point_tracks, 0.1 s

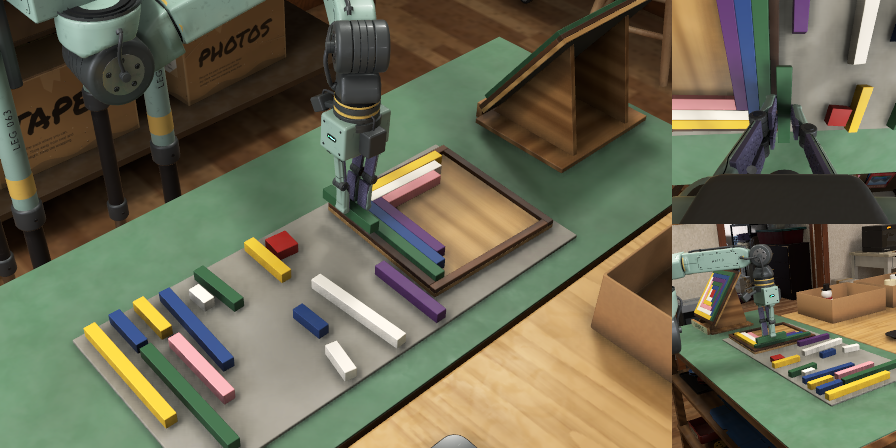R 22 -39 1405, -4 77 63, -77 38 -52, 17. Base. Camera 1769, 0 -75 -66
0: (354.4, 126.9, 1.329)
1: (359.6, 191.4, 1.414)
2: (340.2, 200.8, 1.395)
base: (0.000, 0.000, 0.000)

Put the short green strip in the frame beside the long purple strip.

0: (395.9, 121.6, 1.337)
1: (391.6, 190.2, 1.415)
2: (375.7, 196.4, 1.398)
